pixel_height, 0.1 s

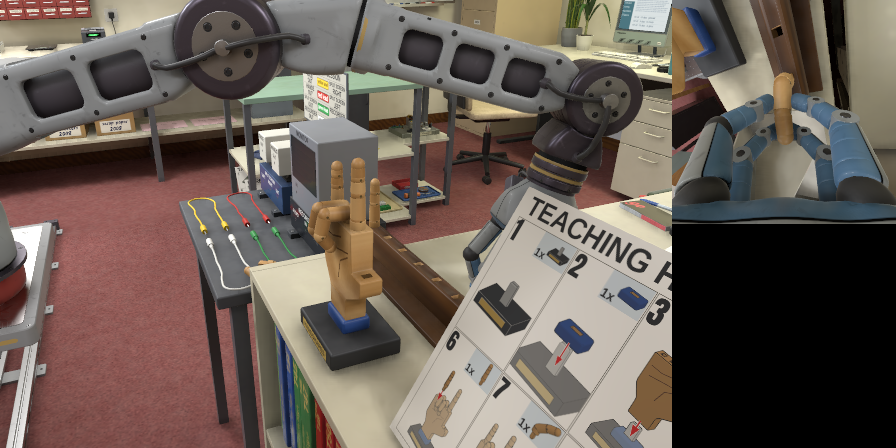R 189 356 569, -31 95 -7, 94 32 10, 15, tips 18 -17 146, 18 14 146, -18 5 146, -18 -6 146. Camera 460, -1 41 91, 100 1 0

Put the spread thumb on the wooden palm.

R499291115500500500485t500511496i500485493m500484492r500515493
